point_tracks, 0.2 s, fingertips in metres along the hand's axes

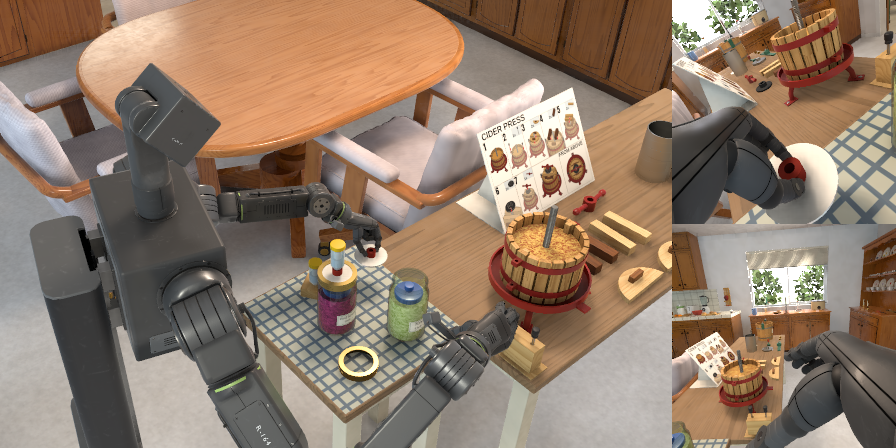R 244 165 1399, -9 -1 100, 91 -41 7, 81, tips 13 -10 103, 18 89 104, 3 90 105, -11 90 102, -24 88 86. L 88 65 2031, 23 88 42, -89 36 -28, 10, tips 12 -23 104, 13 -53 106, 6 -37 54, -8 -35 48, -18 -34 44. Base. Camera 1441, 1 -78 -63
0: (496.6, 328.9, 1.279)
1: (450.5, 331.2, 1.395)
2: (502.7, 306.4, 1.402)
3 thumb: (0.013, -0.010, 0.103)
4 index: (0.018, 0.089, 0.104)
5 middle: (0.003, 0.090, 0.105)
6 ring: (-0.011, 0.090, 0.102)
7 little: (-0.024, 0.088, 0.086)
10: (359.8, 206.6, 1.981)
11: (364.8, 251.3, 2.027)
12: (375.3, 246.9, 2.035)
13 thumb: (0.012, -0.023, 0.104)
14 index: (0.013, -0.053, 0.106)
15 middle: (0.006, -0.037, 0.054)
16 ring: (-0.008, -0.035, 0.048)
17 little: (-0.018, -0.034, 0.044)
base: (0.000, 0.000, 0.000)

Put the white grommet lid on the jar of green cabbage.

0: (496.9, 329.0, 1.279)
1: (450.8, 331.3, 1.395)
2: (503.0, 306.5, 1.402)
10: (364.3, 190.9, 1.932)
11: (371.0, 236.5, 1.979)
12: (378.2, 233.5, 1.984)
13 thumb: (0.014, -0.037, 0.100)
14 index: (0.015, -0.039, 0.101)
15 middle: (0.006, -0.038, 0.052)
16 ring: (-0.008, -0.034, 0.048)
